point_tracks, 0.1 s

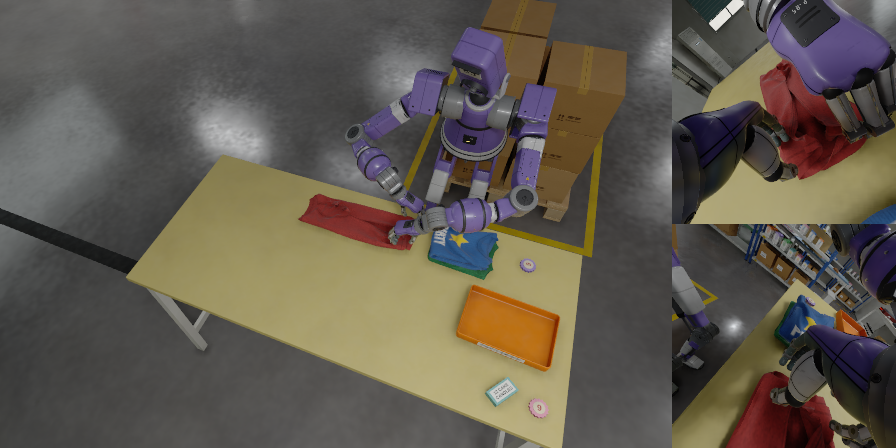R 301 -32 1721, 5 60 80, 92 28 -27, 39, tips 15 20 124, 21 74 125, 4 74 125, -13 74 122. L 260 58 1657, 5 59 80, 92 28 -27, 38, tips 15 -20 125, 21 -74 126, 4 -74 126, -13 -74 121. Base. Camera 1432, -5 -59 -80
0: (413.7, 195.3, 1.625)
1: (403.8, 212.9, 1.729)
2: (418.1, 216.9, 1.713)
3: (0.015, 0.020, 0.124)
4: (0.021, 0.074, 0.125)
5: (0.004, 0.074, 0.125)
6: (-0.013, 0.074, 0.122)
10: (405.5, 219.4, 1.560)
11: (410.5, 240.4, 1.649)
12: (395.7, 236.0, 1.664)
13: (0.015, -0.020, 0.125)
14: (0.021, -0.074, 0.126)
15: (0.004, -0.074, 0.126)
16: (-0.013, -0.074, 0.121)
base: (0.000, 0.000, 0.000)

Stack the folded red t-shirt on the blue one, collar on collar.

0: (413.3, 197.1, 1.633)
1: (403.4, 214.4, 1.737)
2: (417.7, 218.5, 1.721)
5: (0.004, 0.073, 0.125)
10: (405.3, 220.9, 1.568)
11: (410.3, 241.8, 1.657)
12: (395.5, 237.4, 1.672)
15: (0.004, -0.073, 0.126)
16: (-0.012, -0.074, 0.121)
